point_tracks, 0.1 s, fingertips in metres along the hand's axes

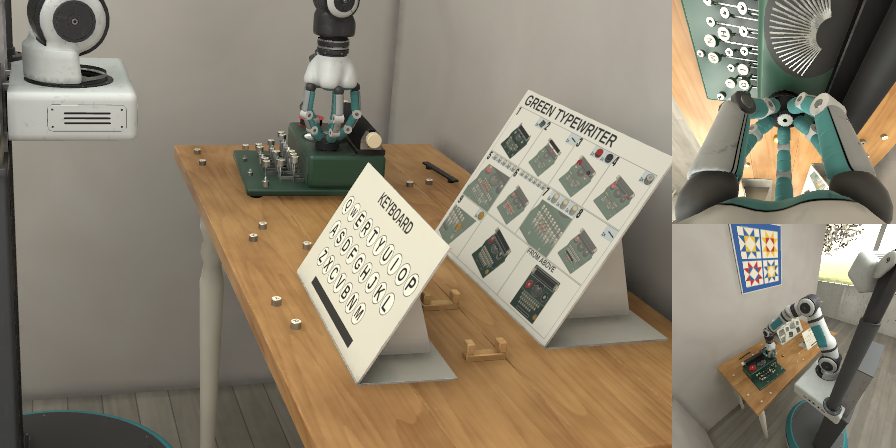R -16 -175 1904, -6 94 33, 82 24 -52, 26, tips 0 -22 146, 20 -7 146, 12 17 147, -12 17 147, -20 -6 146. Base. Camera 580, 7 -94 -33
0: (330.7, 68.5, 1.864)
1: (316.9, 128.8, 1.916)
2: (336.8, 133.4, 1.892)
3 thumb: (0.000, -0.022, 0.146)
4 index: (0.020, -0.007, 0.146)
5 middle: (0.012, 0.017, 0.147)
6 ring: (-0.012, 0.017, 0.147)
7 little: (-0.020, -0.006, 0.146)
base: (0.000, 0.000, 0.000)

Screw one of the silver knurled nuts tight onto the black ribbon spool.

0: (331.0, 68.5, 1.865)
1: (314.9, 129.8, 1.907)
2: (339.0, 132.2, 1.902)
3 thumb: (0.000, -0.021, 0.146)
4 index: (0.019, -0.007, 0.146)
5 middle: (0.012, 0.017, 0.146)
6 ring: (-0.013, 0.017, 0.147)
7 little: (-0.020, -0.006, 0.147)
